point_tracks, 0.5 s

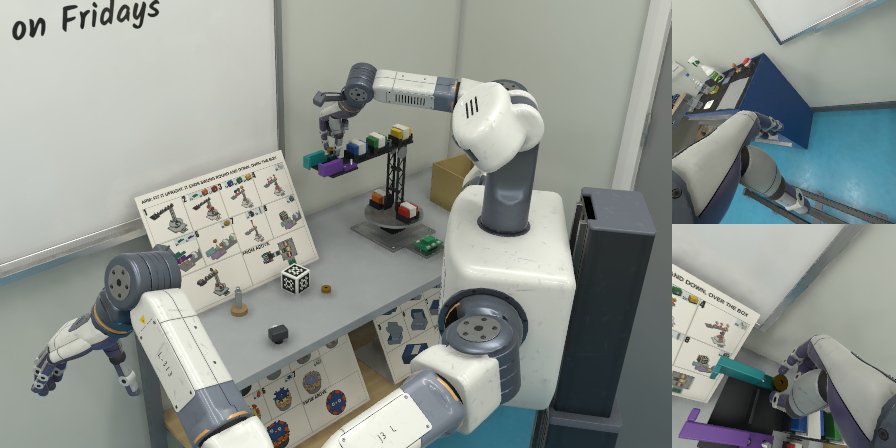R -10 -190 1877, -1 87 49, -52 -42 74, 15, tips 15 26 125, 17 68 126, 7 45 69, -10 42 62, -22 41 55. L -340 222 1052, -1 87 48, 98 10 -16, 96, tips 15 12 123, 21 -106 124, 4 -106 125, -13 -107 122, -28 -104 102. Base. Camera 1039, 1 -87 -48
0: (331.2, 100.9, 1.818)
1: (334.5, 149.2, 1.864)
2: (327.3, 144.3, 1.890)
3: (0.015, 0.026, 0.125)
4: (0.017, 0.068, 0.126)
5: (0.007, 0.045, 0.069)
6: (-0.010, 0.042, 0.062)
7: (-0.022, 0.041, 0.055)
10: (78.7, 311.5, 0.994)
11: (130.9, 387.2, 1.043)
12: (53.6, 376.2, 1.061)
13: (0.015, 0.012, 0.123)
14: (0.021, -0.106, 0.124)
15: (0.004, -0.106, 0.125)
16: (-0.013, -0.107, 0.122)
17: (-0.028, -0.104, 0.102)
base: (0.000, 0.000, 0.000)

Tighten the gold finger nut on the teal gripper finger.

0: (331.2, 100.9, 1.818)
1: (333.0, 148.1, 1.869)
2: (328.8, 145.3, 1.884)
3: (0.009, 0.044, 0.124)
4: (0.025, 0.050, 0.123)
5: (0.007, 0.044, 0.070)
10: (78.8, 311.5, 0.994)
11: (131.0, 387.2, 1.043)
12: (53.7, 376.2, 1.062)
